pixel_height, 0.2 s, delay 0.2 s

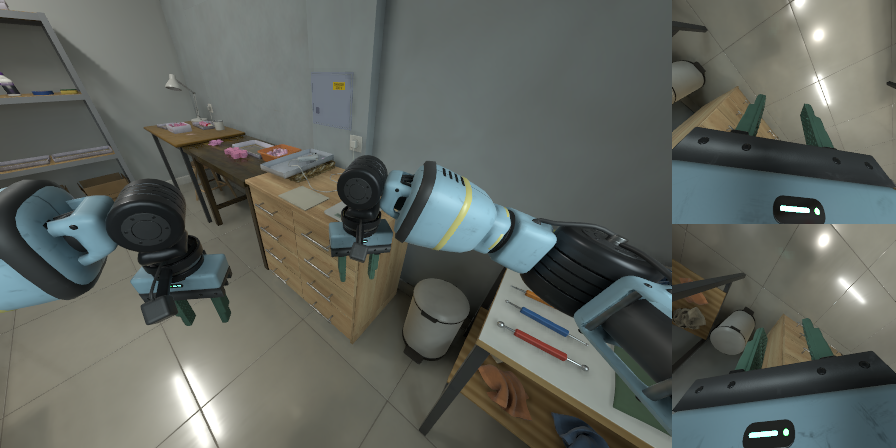R 45 355 332, 1 100 0, -99 1 -11, 50. L -224 352 232, 0 100 1, -99 0 -10, 50. Base. Head -6 34. Camera 503, 0 57 82, 100 0 0

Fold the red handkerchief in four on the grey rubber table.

R356272148500500500500 L206314151500500500500 B490509644
